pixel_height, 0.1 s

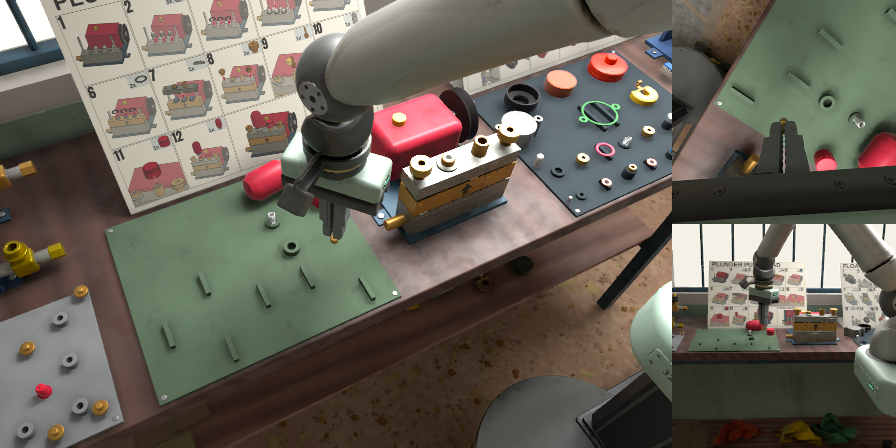R 6 538 396, 0 100 0, -93 0 37, 3. Camera 621, 1 80 60, 100 -1 0

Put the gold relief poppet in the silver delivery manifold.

R349195129500514500497
